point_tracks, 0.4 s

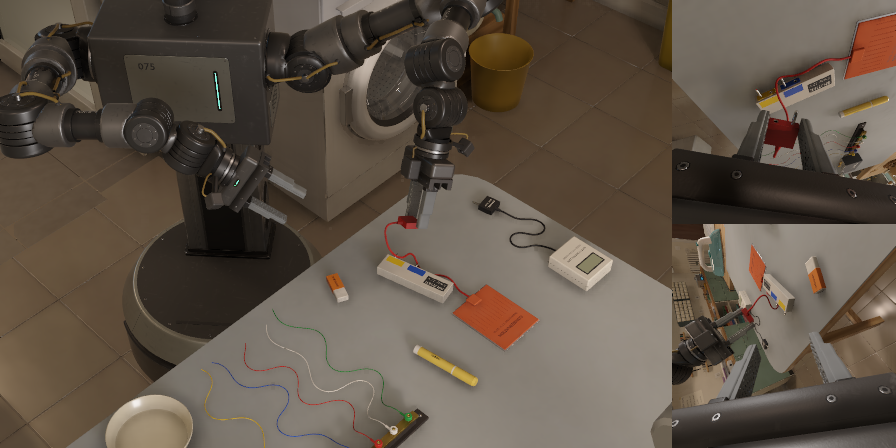R -84 -36 1839, 84 47 26, -54 68 50, 58. L 148 -12 1849, -17 93 33, 39 37 -84, 34. Camera 1402, -2 -71 -70
0: (231.1, 171.2, 1.808)
1: (299.9, 188.4, 1.820)
2: (277.8, 218.0, 1.859)
10: (429.3, 153.8, 1.809)
11: (423.0, 222.0, 1.826)
12: (409.5, 211.1, 1.871)

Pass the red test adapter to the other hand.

0: (257.7, 187.5, 1.828)
1: (324.4, 203.6, 1.804)
2: (316.3, 216.0, 1.876)
10: (411.7, 154.5, 1.811)
11: (397.2, 220.9, 1.822)
12: (394.9, 215.8, 1.857)
